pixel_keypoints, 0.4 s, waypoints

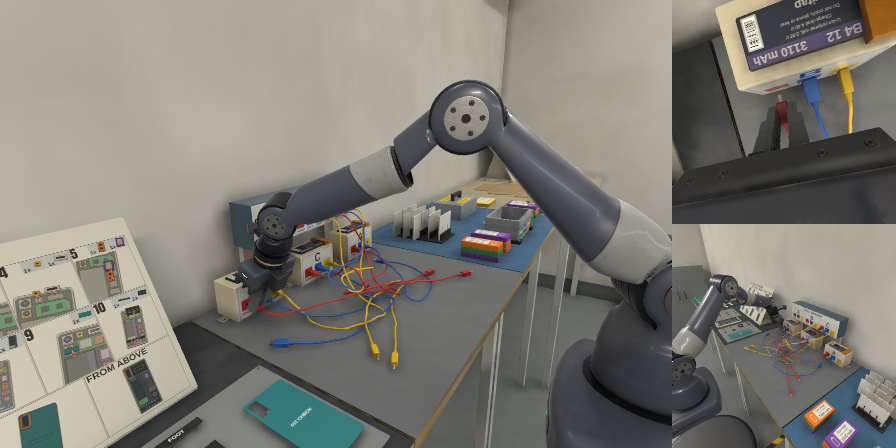R -164 166 770, -30 81 50, 60 -25 76, 12. Base. Camera 410, -4 -96 -28

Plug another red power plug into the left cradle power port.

R427549516411617520419611508 B500500500
